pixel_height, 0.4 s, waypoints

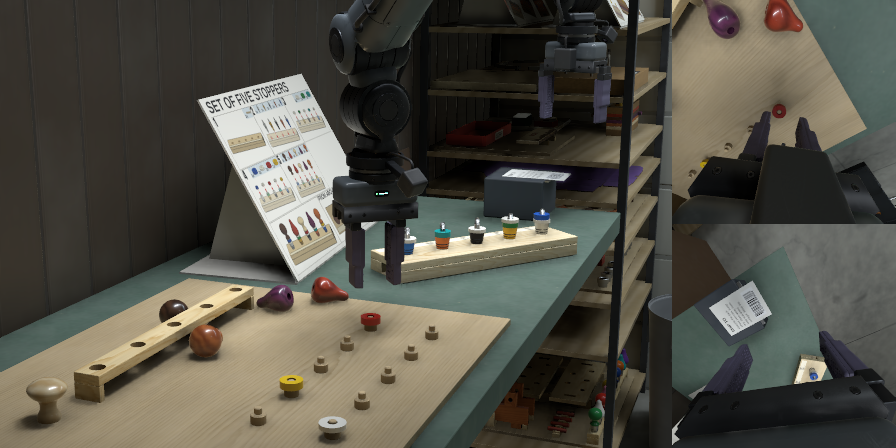R 413 237 1810, 0 100 0, 76 0 -65, 94. L 46 361 1233, 0 100 0, 96 0 29, 38. Base. Camera 439, 0 23 97, 100 1 0

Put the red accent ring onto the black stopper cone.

R572112202500500500500 L369287064500500500500
